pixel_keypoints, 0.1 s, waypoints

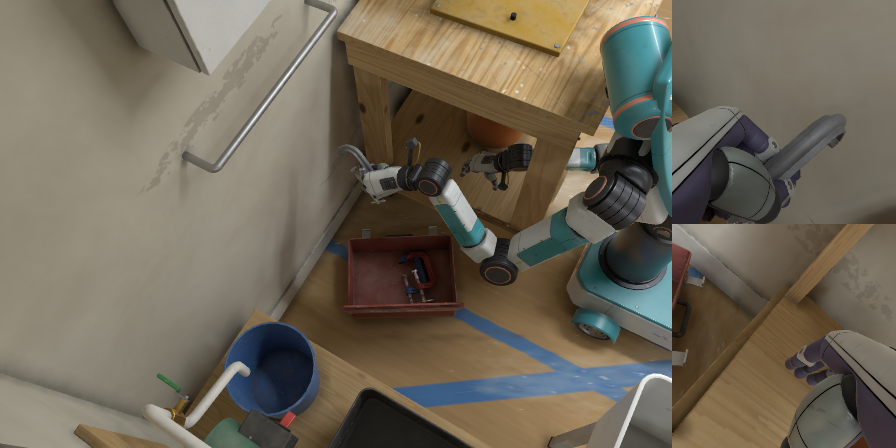R 464 -143 1921, 13 43 89, -85 -42 32, 93, tips 15 -10 122, 21 103 119, 4 105 123, -13 105 119, -28 101 98. L 80 -149 1566, -29 -37 88, 89 -45 10, 0, tips 16 -51 118, 23 -56 121, 5 -39 118, -8 -29 62, -18 -31 56. Camera 2009, -12 -43 -89

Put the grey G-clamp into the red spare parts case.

R644404499657444500625423499 L551462544544446546538449546t507468476i495524488m498513490r500500501l501500501
